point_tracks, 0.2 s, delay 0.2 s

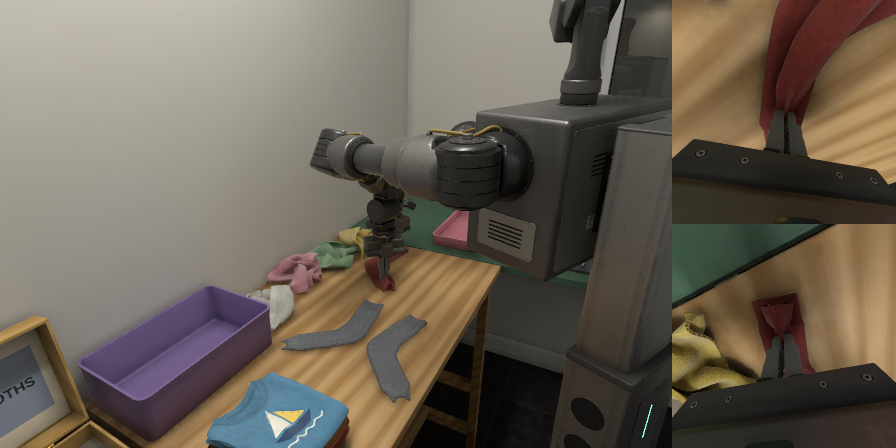R 189 82 1482, 5 93 37, 74 22 -64, 4. L 143 150 1317, 4 93 37, 98 -10 14, 3. Base. Camera 662, -4 -93 -37
0: (391.3, 213.8, 1.438)
1: (388.4, 246.4, 1.490)
2: (394.2, 248.2, 1.475)
10: (382.8, 236.5, 1.272)
11: (386.5, 272.8, 1.319)
12: (378.9, 273.7, 1.315)
base: (0.000, 0.000, 0.000)

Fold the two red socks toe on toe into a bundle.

0: (391.3, 214.7, 1.440)
1: (388.2, 247.1, 1.492)
2: (394.3, 249.0, 1.476)
10: (382.7, 237.6, 1.273)
11: (386.6, 273.8, 1.320)
12: (378.7, 274.8, 1.317)
